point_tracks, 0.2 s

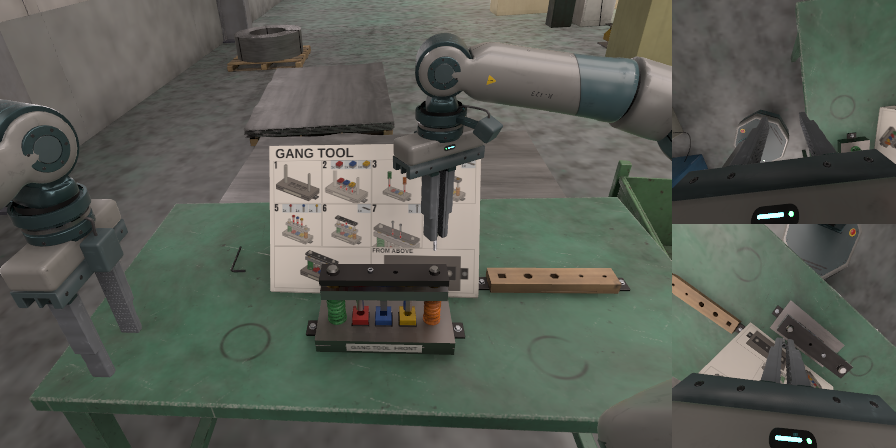R 161 9 731, 8 84 54, -91 29 -31, 9. L -265 144 544, 6 84 54, 9 -54 83, 57. Base. Camera 1485, -7 -84 -54
0: (437.6, 161.1, 0.666)
1: (442.0, 226.2, 0.735)
2: (427.1, 231.4, 0.726)
10: (77.9, 264.1, 0.479)
11: (129.8, 319.8, 0.576)
12: (97.9, 368.8, 0.512)
base: (0.000, 0.000, 0.000)

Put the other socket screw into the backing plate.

0: (413.1, 166.3, 0.661)
1: (415.2, 231.1, 0.732)
2: (407.6, 236.6, 0.720)
10: (78.3, 264.2, 0.479)
11: (130.0, 319.9, 0.576)
12: (98.0, 368.9, 0.512)
